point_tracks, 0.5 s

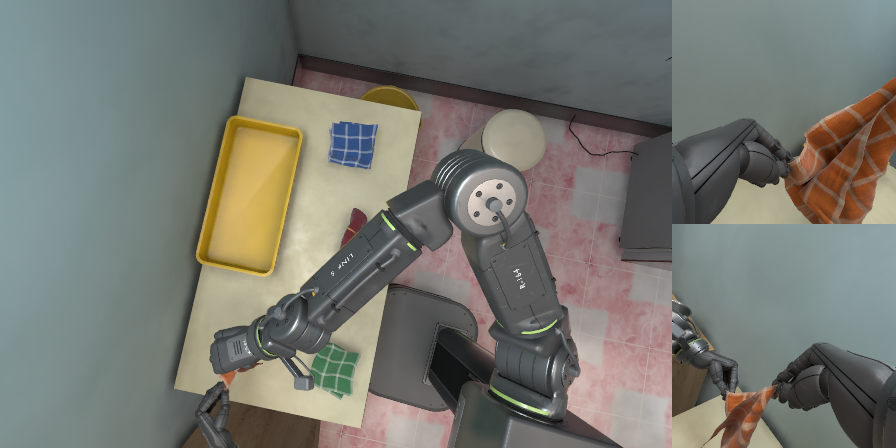R -177 238 641, -23 40 89, -93 17 -32, 0, tips 13 44 101, 19 46 107, 3 37 105, -11 38 102, -23 40 92. L -233 340 784, 27 -77 57, 92 37 7, 0, tips 10 -42 102, 18 -41 105, 2 -39 106, -11 -38 102, -23 -40 92. Base. Camera 995, 0 -8 -100
0: (231.6, 355.1, 0.535)
1: (238.3, 359.2, 0.644)
2: (226.5, 362.5, 0.638)
3: (0.013, 0.044, 0.101)
4: (0.019, 0.046, 0.107)
5: (0.003, 0.037, 0.105)
6: (-0.011, 0.038, 0.102)
7: (-0.023, 0.040, 0.092)
10: (197.0, 447.6, 0.716)
11: (228.9, 385.6, 0.785)
12: (220.0, 382.3, 0.784)
13: (0.010, -0.042, 0.102)
14: (0.018, -0.041, 0.105)
15: (0.002, -0.039, 0.106)
16: (-0.011, -0.038, 0.102)
17: (-0.023, -0.040, 0.092)
base: (0.000, 0.000, 0.000)

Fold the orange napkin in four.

0: (232.2, 350.4, 0.548)
1: (236.4, 349.0, 0.661)
2: (224.6, 350.6, 0.655)
3: (0.016, 0.063, 0.090)
4: (0.016, 0.026, 0.097)
5: (0.004, 0.031, 0.101)
6: (-0.011, 0.039, 0.102)
7: (-0.023, 0.041, 0.092)
10: (190.4, 469.0, 0.662)
11: (221.0, 404.0, 0.756)
12: (211.6, 400.9, 0.754)
13: (0.017, -0.065, 0.088)
14: (0.016, -0.024, 0.097)
15: (0.005, -0.029, 0.101)
16: (-0.011, -0.039, 0.102)
17: (-0.023, -0.041, 0.092)
